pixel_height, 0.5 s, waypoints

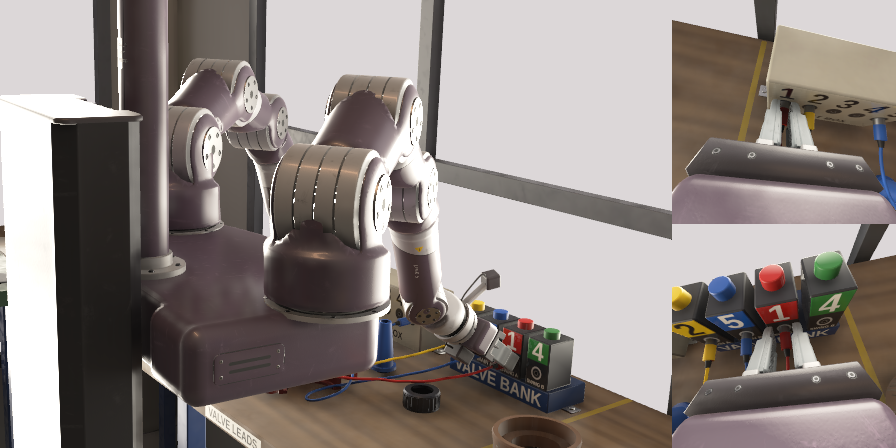R 291 560 1477, 65 59 48, 59 1 -81, 25. L 57 560 1798, 59 67 44, 60 1 -80, 13. Base. Camera 631, 1 23 97, 100 -3 0

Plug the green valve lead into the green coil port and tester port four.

R491338109 L341267132500500500512 B500500500
